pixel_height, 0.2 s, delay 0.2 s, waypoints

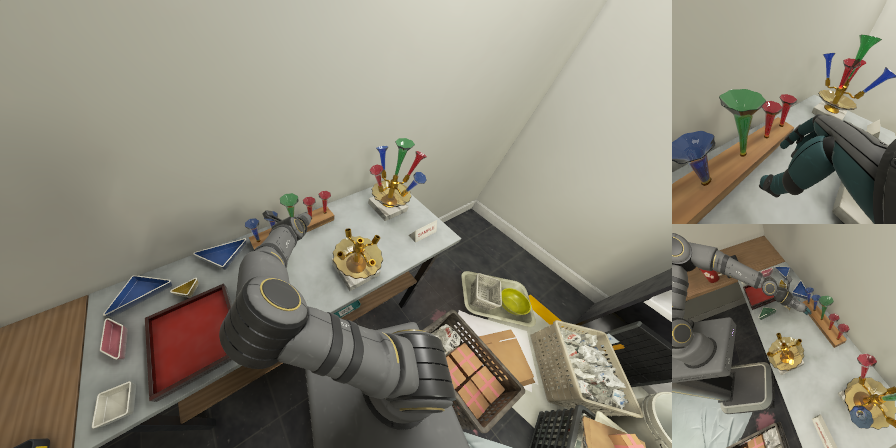R -118 622 523, -39 85 35, 68 0 74, 29, tips 13 11 105, 13 67 106, 5 37 62. Camera 768, 2 76 65, 100 -3 0

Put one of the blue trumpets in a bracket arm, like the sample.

R279224112516495518493t500505500i500495500m500500501
